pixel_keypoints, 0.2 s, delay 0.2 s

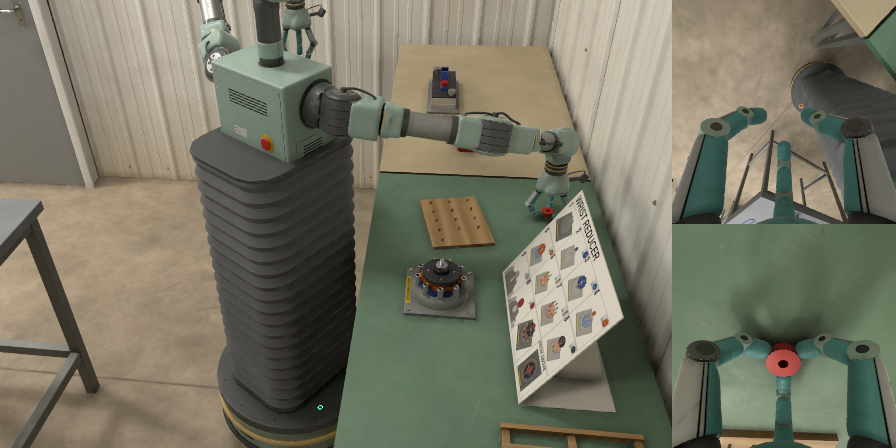R 608 -25 1874, 4 81 59, -36 56 -75, 31, tips 0 -25 132, 20 11 132, -21 11 132. L -117 -537 2057, 4 81 59, 87 27 -42, 45, tips 0 31 147, 27 -15 147, -27 -15 147. Base. Camera 1965, -4 -81 -59

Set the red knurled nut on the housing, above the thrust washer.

R714420484709468482707479488t500502499i496498498m504498498 L460190500470248501455243499t500500500i500500500m500501500
